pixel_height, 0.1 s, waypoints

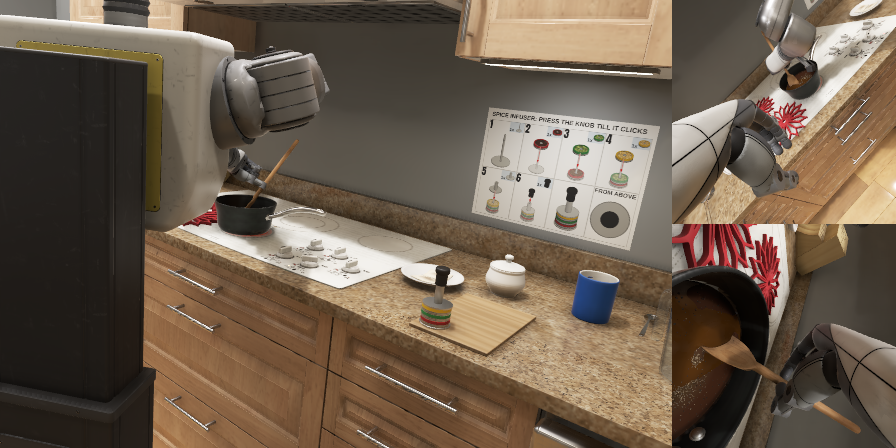R -181 302 1562, 81 51 29, -34 0 94, 0, tips 18 39 122, 19 61 124, 7 49 68, -11 47 60. L -596 217 1386, 0 100 0, -82 0 -57, 32, tips 15 -27 134, 25 -75 135, 7 -75 135, -12 -75 132. Base. Camera 424, 3 25 97, 99 -10 0

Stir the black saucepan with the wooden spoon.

R256185122500500500500t498506498i501495497m500499501r500500500 L094148207500501500501t500500500 B500501500
